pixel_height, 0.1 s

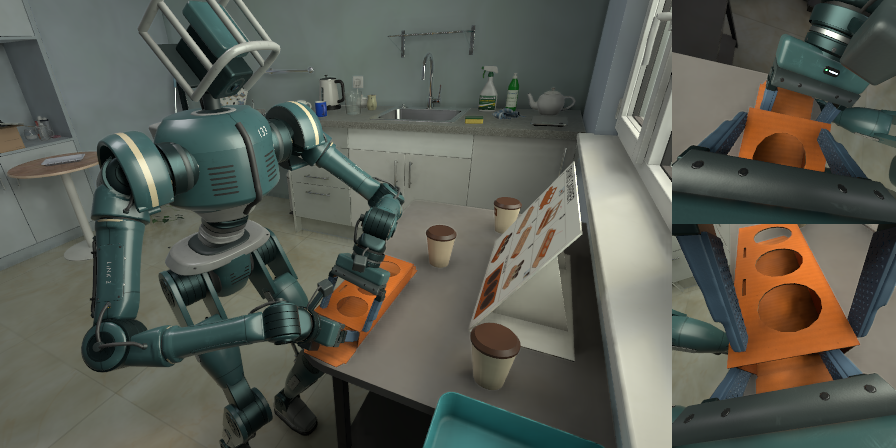R -32 573 643, 42 65 63, 84 -2 -54, 85. L -8 525 635, -38 88 -29, -82 -18 54, 98. Base. Camera 589, -2 44 90, 100 5 0

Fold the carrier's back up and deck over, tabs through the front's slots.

R335334000498502503499 L343313061500500500499 B500500500
